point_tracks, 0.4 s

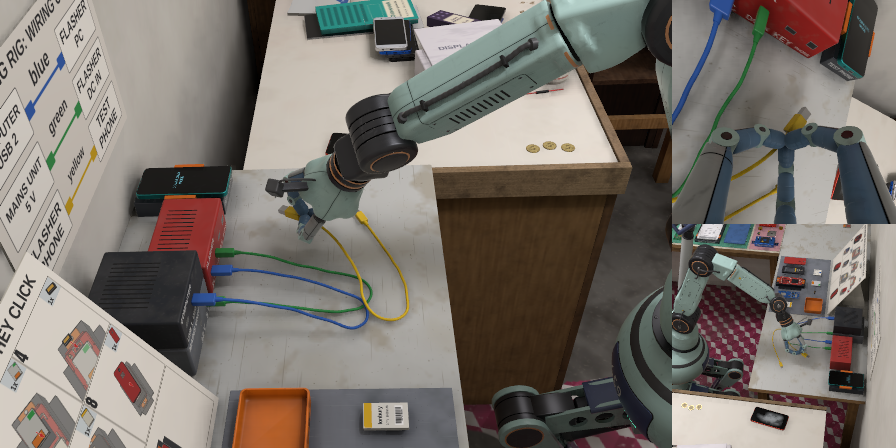R -47 -9 1036, -40 39 83, 23 -83 50, 1, tips 0 -7 133, 8 5 129, -6 7 133. Camera 1535, -5 -74 -67
0: (336.1, 181.9, 0.936)
1: (301.9, 223.1, 1.030)
2: (305.4, 211.5, 1.041)
3: (0.000, -0.007, 0.133)
4: (0.008, 0.005, 0.129)
5: (-0.006, 0.007, 0.133)

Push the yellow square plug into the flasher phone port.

0: (330.5, 171.7, 0.966)
1: (287.7, 219.3, 1.043)
2: (287.0, 208.2, 1.053)
3: (0.000, 0.003, 0.126)
4: (0.003, 0.002, 0.126)
5: (0.005, -0.002, 0.124)
